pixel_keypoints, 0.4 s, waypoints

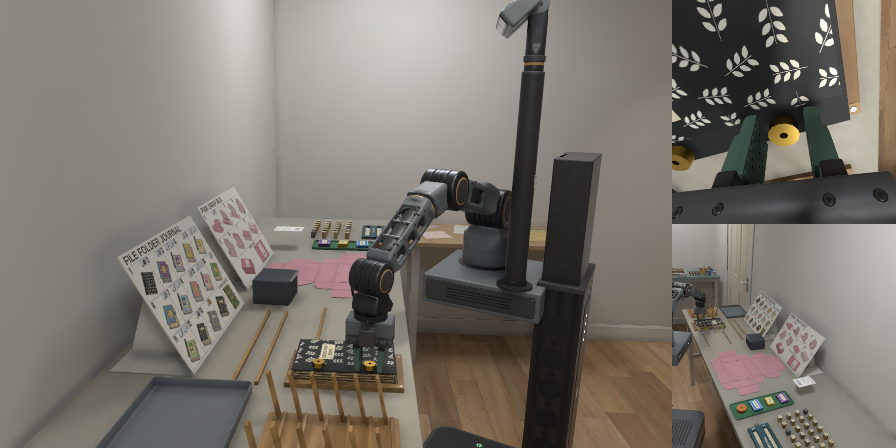R 71 291 1104, -1 97 23, 97 6 -22, 36. Base. Camera 581, 1 -97 -22

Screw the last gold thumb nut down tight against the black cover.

R534597492516676493550681490 B500500500
